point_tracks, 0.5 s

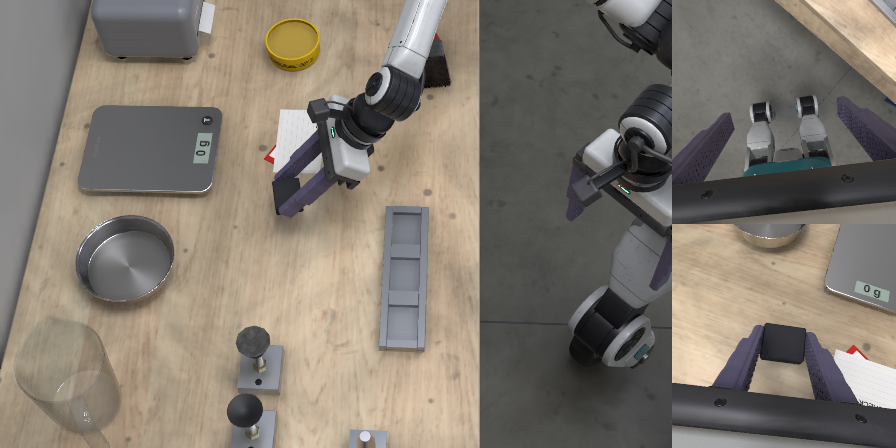R -74 -48 1646, -59 50 63, -14 -83 53, 50. L 356 25 1377, 6 52 85, -66 -62 43, 128. Camera 1439, -6 -52 -85
0: (332.7, 148.2, 1.570)
1: (288.9, 210.6, 1.627)
2: (283.6, 172.7, 1.665)
10: (632.4, 190.8, 1.275)
11: (572.2, 206.6, 1.409)
12: (661.8, 280.2, 1.346)

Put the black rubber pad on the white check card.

0: (339.6, 93.3, 1.624)
1: (292.8, 146.0, 1.692)
2: (294.8, 115.0, 1.723)
10: (632.4, 190.5, 1.275)
11: (572.2, 206.6, 1.409)
12: (661.9, 280.1, 1.345)
